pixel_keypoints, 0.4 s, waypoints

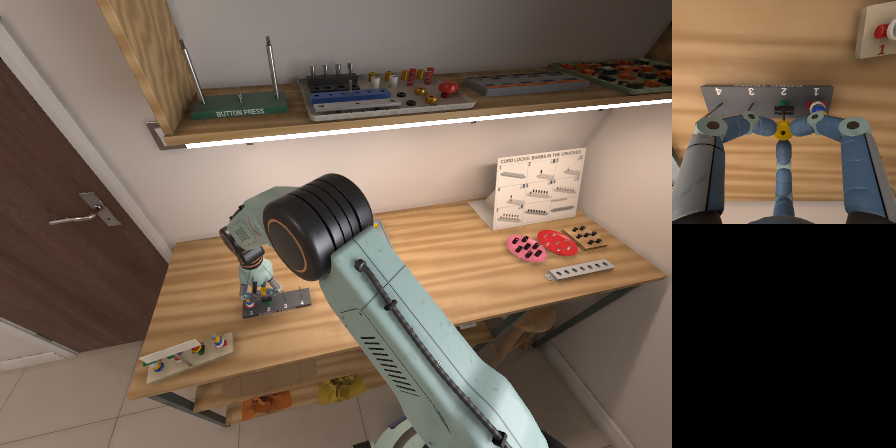R -221 205 756, 0 72 70, -95 -21 22, 18, tips 0 -18 132, 14 8 132, -15 8 132. Base. Camera 774, 0 -71 -71

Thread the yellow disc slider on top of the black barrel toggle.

R419565513431602511425599507t500503499i496498498m505497497 B500500500
